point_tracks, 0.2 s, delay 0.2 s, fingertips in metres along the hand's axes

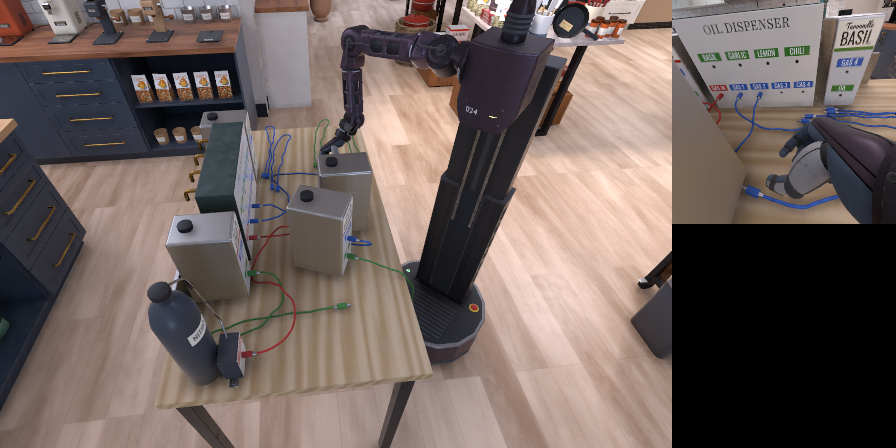R -26 -213 1376, 3 100 6, -98 2 22, 15, tips 13 20 105, 13 59 105, 6 37 62, -8 34 56, -18 32 50. Base. Camera 1830, 0 -70 -71
0: (327.3, 134.2, 1.369)
1: (332.8, 166.2, 1.372)
2: (323.7, 166.7, 1.379)
3 thumb: (0.013, 0.020, 0.105)
4 index: (0.013, 0.059, 0.105)
5 middle: (0.006, 0.037, 0.062)
6 ring: (-0.008, 0.034, 0.056)
7 little: (-0.018, 0.032, 0.050)
base: (0.000, 0.000, 0.000)

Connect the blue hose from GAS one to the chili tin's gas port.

0: (328.5, 142.6, 1.381)
1: (334.0, 174.3, 1.386)
2: (324.8, 174.7, 1.391)
3 thumb: (0.013, 0.020, 0.104)
7 little: (-0.018, 0.033, 0.049)
